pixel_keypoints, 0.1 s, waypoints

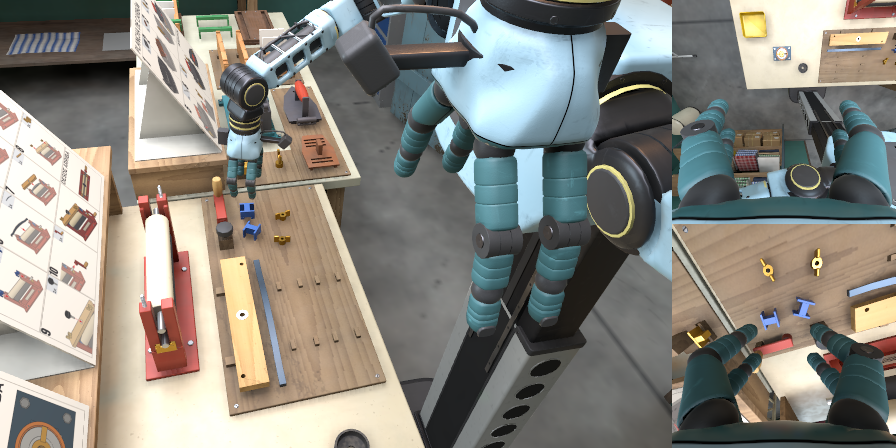R -189 -90 1094, -10 72 68, -5 68 -73, 54, tips 19 -35 131, 19 35 131, -19 35 131, -19 -35 130. L 82 -1 324, -7 72 69, -22 -69 69, 112, tips 19 66 131, 19 -66 131, -19 -66 131, -19 66 131. Base. Camera 1636, 7 -72 -69

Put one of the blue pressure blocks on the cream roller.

R416376543417426541419461541t500500500i500501500m500501500r500500500 L693219498593402499677623498 B500500500
